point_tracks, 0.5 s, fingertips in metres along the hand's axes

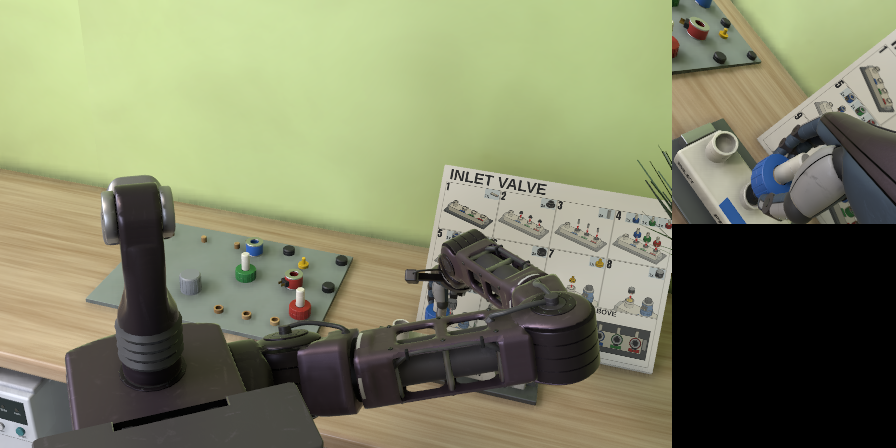R 171 147 1277, -5 86 51, 1 -51 86, 33, tips 13 16 104, 20 61 105, 5 61 105, -8 36 47, -18 35 43. Base. Camera 877, 5 -86 -51
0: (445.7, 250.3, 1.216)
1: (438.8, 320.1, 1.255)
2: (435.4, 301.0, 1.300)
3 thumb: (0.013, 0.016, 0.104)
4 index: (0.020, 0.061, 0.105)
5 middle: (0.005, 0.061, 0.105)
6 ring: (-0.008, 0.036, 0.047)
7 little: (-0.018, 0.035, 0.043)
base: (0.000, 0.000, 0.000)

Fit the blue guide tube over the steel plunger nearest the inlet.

0: (450.2, 253.1, 1.219)
1: (442.2, 319.6, 1.265)
2: (439.7, 305.6, 1.297)
3 thumb: (0.016, 0.037, 0.099)
4 index: (0.019, 0.049, 0.102)
5 middle: (0.005, 0.051, 0.102)
6 ring: (-0.009, 0.036, 0.047)
7 little: (-0.018, 0.034, 0.043)
base: (0.000, 0.000, 0.001)
